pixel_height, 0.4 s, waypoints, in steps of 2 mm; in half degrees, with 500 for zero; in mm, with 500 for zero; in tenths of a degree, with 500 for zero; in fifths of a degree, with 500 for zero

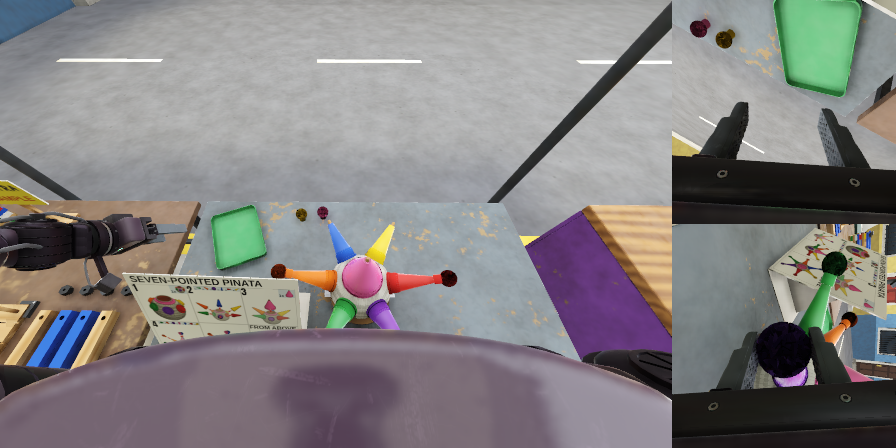R 195 596 -15, -88 43 20, -40 -90 19, 43. L -404 471 273, 25 80 55, -91 39 -14, 62. Base. Head 0 57. Camera 1558, 0 84 54, 100 0 0

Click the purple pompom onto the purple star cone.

R420370479500500500494 L168233544 B500500500
